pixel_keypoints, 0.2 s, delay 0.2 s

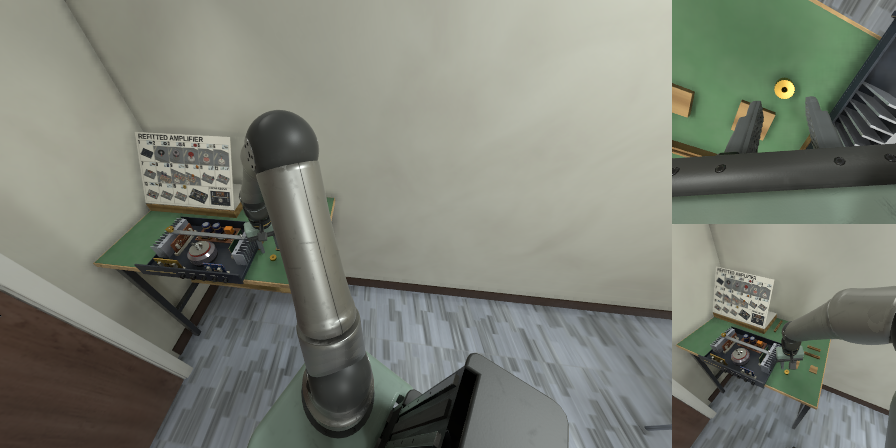R -234 82 794, 0 71 70, -92 27 -27, 41. Camera 688, 0 -71 -70

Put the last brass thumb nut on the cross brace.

R428506527443536524427544524
